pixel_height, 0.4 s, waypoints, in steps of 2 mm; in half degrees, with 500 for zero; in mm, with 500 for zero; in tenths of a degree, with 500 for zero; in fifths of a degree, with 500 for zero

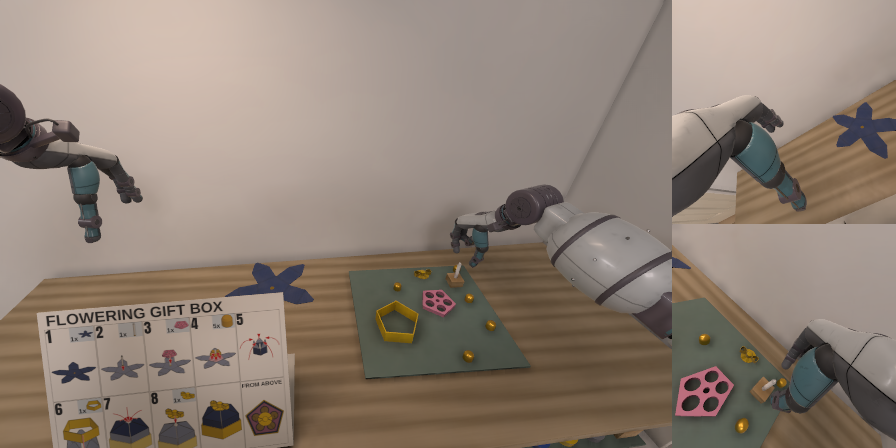R 380 531 649, 0 100 0, -36 0 93, 30, tips 21 20 153, 23 86 155, 8 54 93. L -435 283 473, 0 100 0, 11 0 -99, 119, tips 22 14 152, 30 -130 154, 6 -130 154. Base. Head -6 33. Camera 1480, 0 55 84, 100 0 0

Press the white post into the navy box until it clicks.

R463252475500500500488t501512499i501489498m500500499 L113211598 B500500500
